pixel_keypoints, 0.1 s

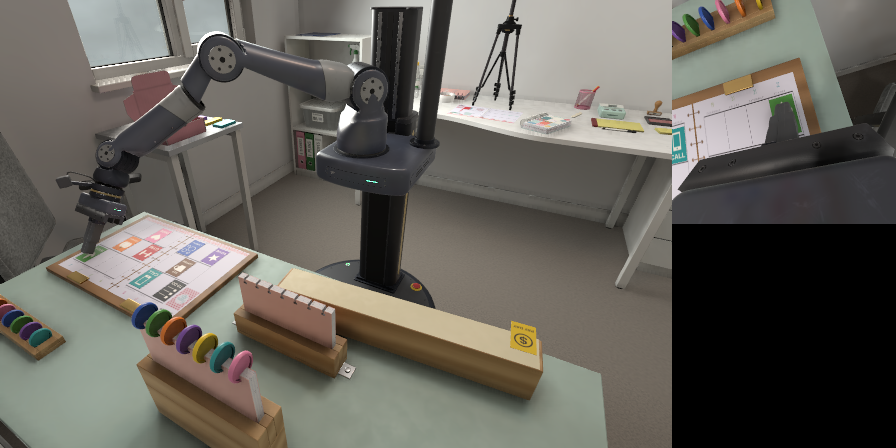R -578 56 833, -29 96 -4, -88 -25 42, 0. Base. Camera 1293, -1 -85 -53

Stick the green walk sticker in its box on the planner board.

R264463488252539486245535490 B500500500
